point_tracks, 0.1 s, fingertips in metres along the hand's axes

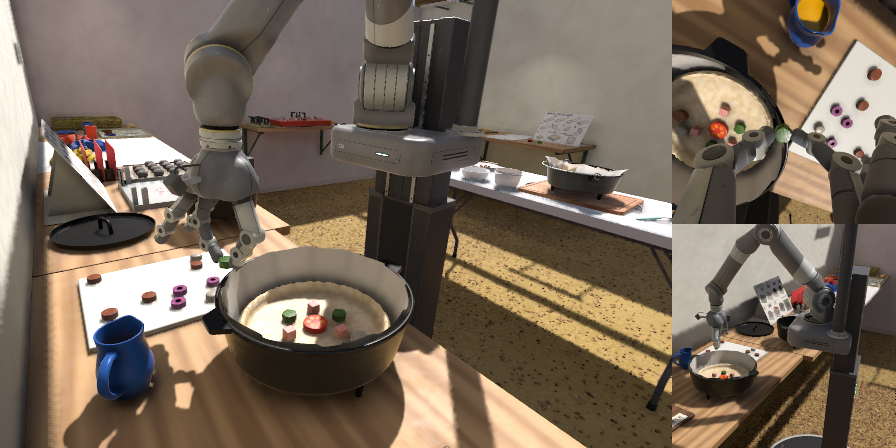R -183 48 624, -7 93 37, -87 -24 43, 20, tips 0 -24 176, 30 118 163, 0 19 178, -30 120 161. Base. Camera 439, 5 -93 -35
0: (221.9, 182.0, 0.580)
1: (233.7, 255.5, 0.615)
2: (215.6, 248.9, 0.632)
3 thumb: (0.000, -0.024, 0.176)
4 index: (0.030, 0.118, 0.163)
5 middle: (0.000, 0.019, 0.178)
6 ring: (-0.030, 0.120, 0.161)
base: (0.000, 0.000, 0.000)

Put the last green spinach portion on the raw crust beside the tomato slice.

0: (249.5, 185.7, 0.557)
1: (259.3, 261.5, 0.592)
2: (242.4, 255.0, 0.609)
3 thumb: (0.000, -0.023, 0.175)
5 middle: (0.000, 0.017, 0.177)
6 ring: (-0.030, 0.122, 0.160)
